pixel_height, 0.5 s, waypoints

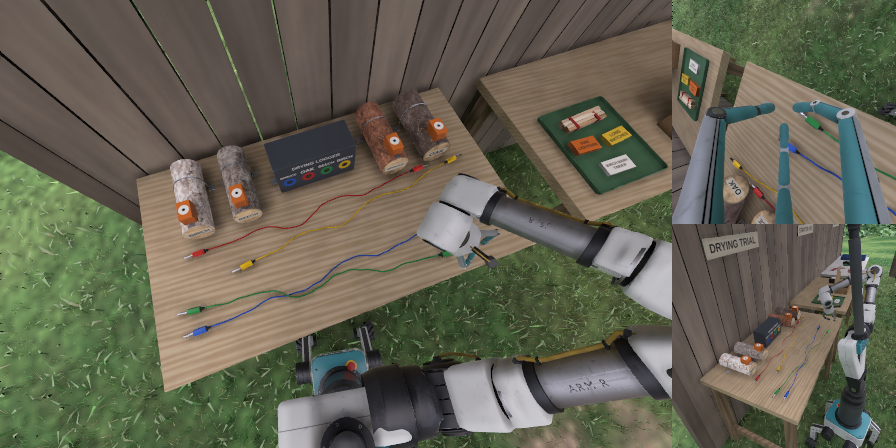R 368 716 213, 59 80 13, -78 60 -16, 32, tips 0 -23 199, 19 11 200, -19 11 200. Base. Camera 848, 0 93 36, 100 0 0

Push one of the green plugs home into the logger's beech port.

R434250084505497476500t500501500i500500500m500500500 B500500500
